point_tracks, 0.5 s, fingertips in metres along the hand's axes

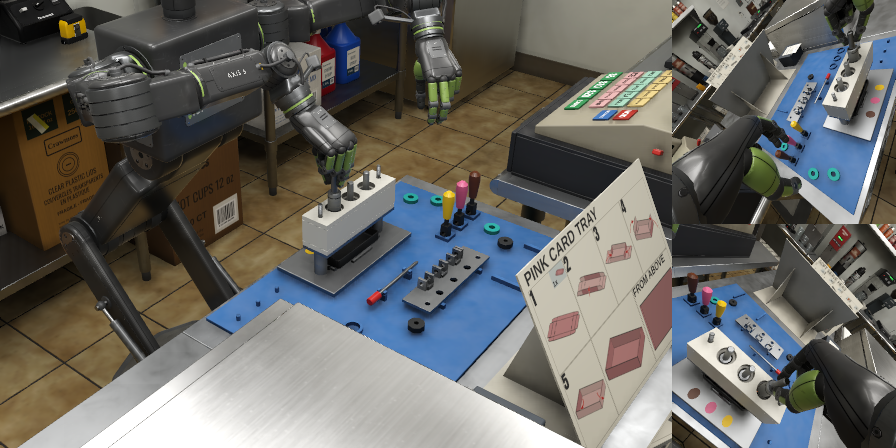R -2 -78 1416, 1 84 54, 88 24 -40, 1, tips 15 34 124, 16 56 126, 7 45 63, -10 43 56, -22 42 51. L 183 -226 1607, -1 84 54, -30 -52 80, 55, tips 15 -12 125, 24 -82 125, 6 -82 125, -10 -40 66, -21 -39 60. Base. Camera 908, 0 -84 -55
0: (333.2, 115.2, 1.351)
1: (328.6, 176.8, 1.420)
2: (339.3, 179.4, 1.412)
3 thumb: (0.015, 0.034, 0.124)
4 index: (0.016, 0.056, 0.126)
5 middle: (0.007, 0.045, 0.063)
6 ring: (-0.010, 0.043, 0.056)
7 little: (-0.022, 0.042, 0.051)
10: (431.9, 51.4, 1.542)
11: (420.0, 101.5, 1.637)
12: (434.7, 117.0, 1.577)
13 thumb: (0.015, -0.012, 0.125)
14 index: (0.024, -0.082, 0.125)
15 middle: (0.006, -0.082, 0.125)
16 ring: (-0.010, -0.040, 0.066)
17 little: (-0.021, -0.039, 0.060)
base: (0.000, 0.000, 0.000)

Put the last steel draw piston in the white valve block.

0: (333.2, 119.0, 1.356)
1: (329.0, 180.3, 1.424)
2: (339.0, 182.8, 1.416)
3 thumb: (0.017, 0.047, 0.120)
4 index: (0.018, 0.042, 0.121)
5 middle: (0.007, 0.045, 0.062)
6 ring: (-0.011, 0.043, 0.055)
7 little: (-0.021, 0.042, 0.052)
10: (432.0, 51.4, 1.542)
11: (420.0, 101.5, 1.637)
12: (434.8, 117.1, 1.577)
13 thumb: (0.015, -0.013, 0.125)
14 index: (0.024, -0.081, 0.125)
15 middle: (0.007, -0.082, 0.125)
17 little: (-0.021, -0.039, 0.059)
